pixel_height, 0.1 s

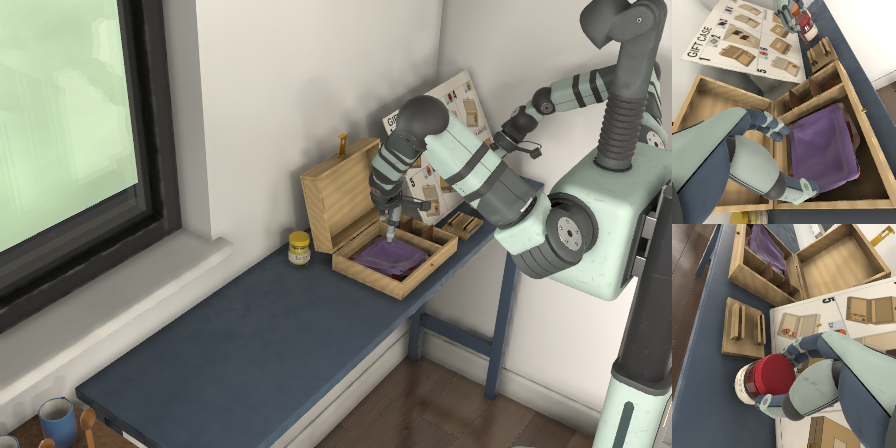R 399 1047 1842, -2 100 -1, -96 -2 -28, 39, tips 13 13 104, 20 66 105, 5 63 105, -9 36 47. L 147 987 1539, 0 100 -1, -14 -1 -99, 62, tips 12 -2 104, 20 -76 105, 5 -77 105, -9 -34 55. Base. Camera 1119, 1 54 84, 100 -2 0

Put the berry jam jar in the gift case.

R480176104500500500485t501515497i499491499m500494498r500499500 L391229132500500500499t500499500i500501500m500500500r500500500 B500500500
